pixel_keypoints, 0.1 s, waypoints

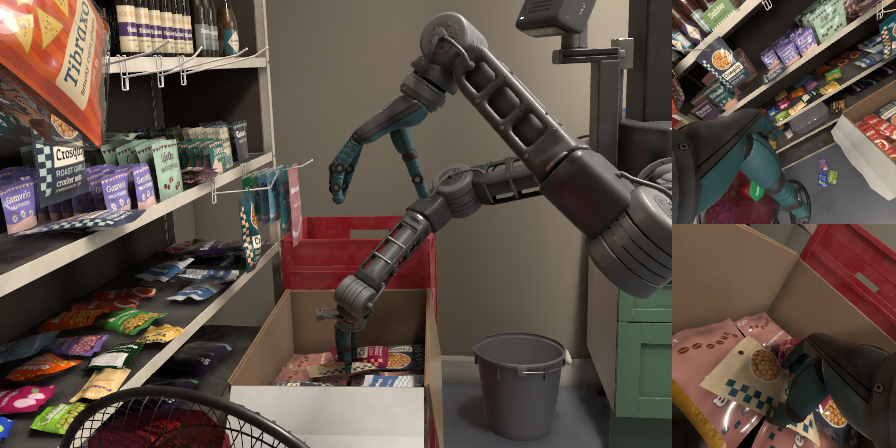R 23 330 1791, 5 98 21, -13 -20 97, 64, tips 15 7 124, 21 86 126, 4 86 125, -13 87 122. L 64 -45 1056, 5 98 21, 100 -3 -8, 96, tips 15 12 123, 21 -106 124, 4 -106 125, -13 -107 122. Base. Camera 1159, -5 -98 -21

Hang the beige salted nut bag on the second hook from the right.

R506636501511718499506696503t500500500i500500500m500500500r500500500 L541323500 B500499500
